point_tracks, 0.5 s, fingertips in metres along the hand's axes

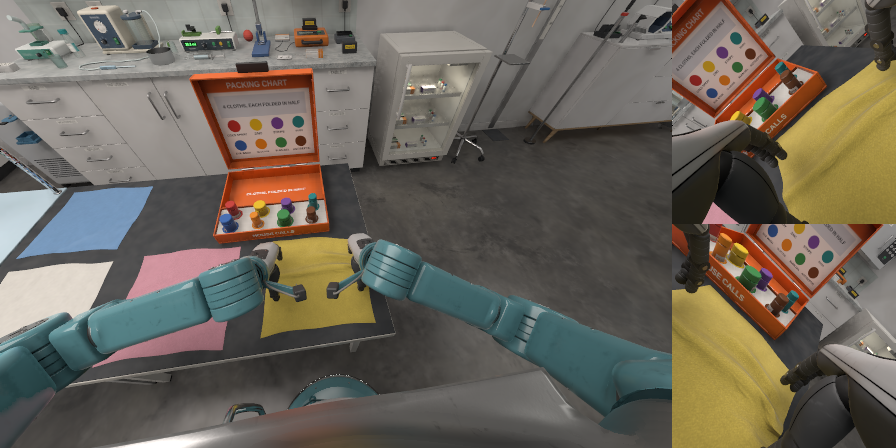R 50 102 536, 0 61 79, -14 -79 60, 84, tips 15 -3 124, 21 95 127, 4 96 126. L -139 120 523, 0 60 80, 14 79 -60, 84, tips 15 3 125, 22 -96 126, 4 -97 125. Base. Head -8 52. Camera 525, 0 -62 -79
0: (360.0, 237.7, 0.441)
1: (360.1, 286.3, 0.505)
2: (351.8, 247.1, 0.567)
3 thumb: (0.015, -0.003, 0.124)
4 index: (0.021, 0.095, 0.127)
5 middle: (0.004, 0.096, 0.126)
10: (261.9, 247.8, 0.427)
11: (274.8, 296.3, 0.492)
12: (275.8, 254.8, 0.554)
13 thumb: (0.015, 0.003, 0.125)
14 index: (0.022, -0.096, 0.126)
15 middle: (0.004, -0.097, 0.125)
base: (0.000, 0.000, 0.000)
head: (-0.139, 0.907)

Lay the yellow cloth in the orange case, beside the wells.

0: (359.9, 239.8, 0.443)
1: (360.0, 288.1, 0.507)
2: (351.6, 248.6, 0.570)
4 index: (0.021, 0.100, 0.125)
5 middle: (0.004, 0.097, 0.126)
10: (262.5, 247.7, 0.431)
11: (275.3, 295.8, 0.495)
12: (276.2, 254.8, 0.558)
13 thumb: (0.015, 0.003, 0.124)
14 index: (0.021, -0.097, 0.126)
15 middle: (0.005, -0.096, 0.125)
